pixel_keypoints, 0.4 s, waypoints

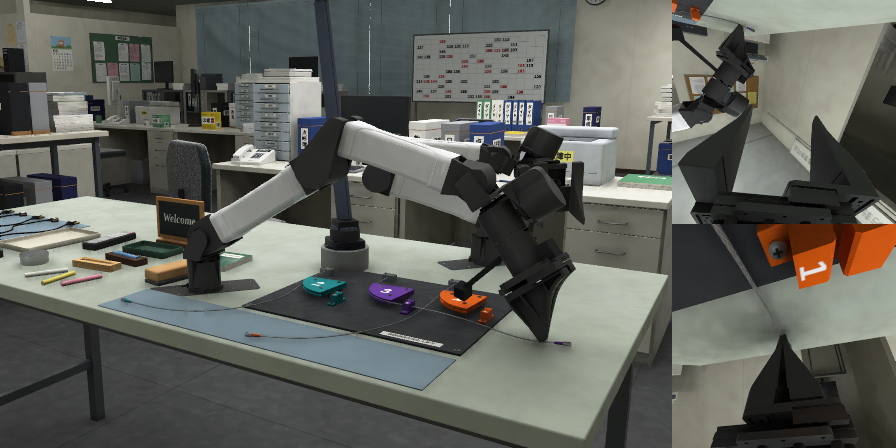R 304 164 1002, 48 85 -22, 61 -14 78, 0. L 417 -5 1247, 7 34 -94, 100 -8 4, 75. Camera 378, 0 -98 -21

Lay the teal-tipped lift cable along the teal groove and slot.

R655558486690672466707654502
